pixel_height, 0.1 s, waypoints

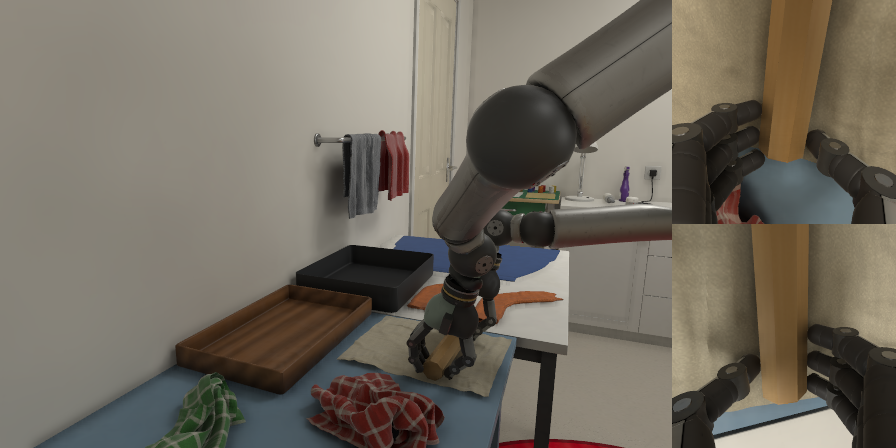R 271 418 961, -30 96 -2, -87 -26 43, 36, tips 0 -28 145, 23 27 147, 0 26 146, -23 24 146. L 183 418 801, -17 96 23, 87 26 -43, 36, tips 0 27 145, 23 -26 147, 0 -27 147, -23 -23 146. Camera 448, 0 19 98, 100 0 0

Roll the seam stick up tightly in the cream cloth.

R460325035499500499499t500501500i500500500m500500500r500500500 L435360036500500499501t500500500i500500500m500500500r500499500
